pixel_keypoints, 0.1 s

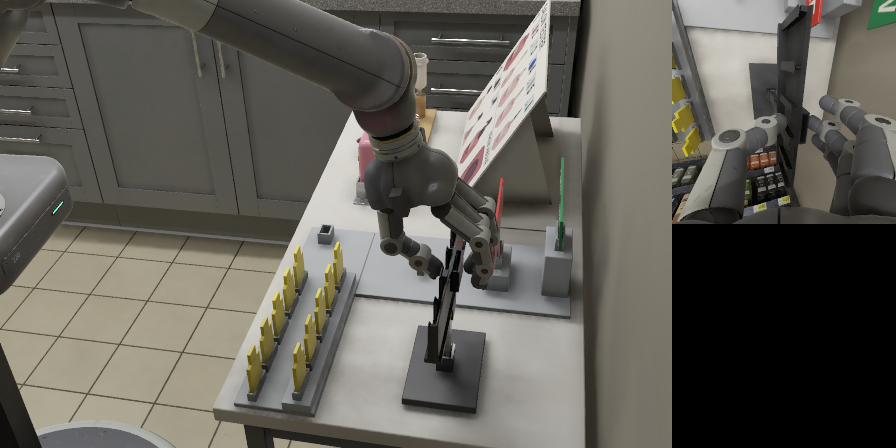R 132 50 1053, 33 79 51, 91 -12 -39, 25, tips 0 -8 174, 30 54 178, 0 41 178, -30 54 178. Base. Camera 835, -6 -82 -57

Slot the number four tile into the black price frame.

R565409489573529490611523489t500500500i500501500m500500500r500500500 B500500500
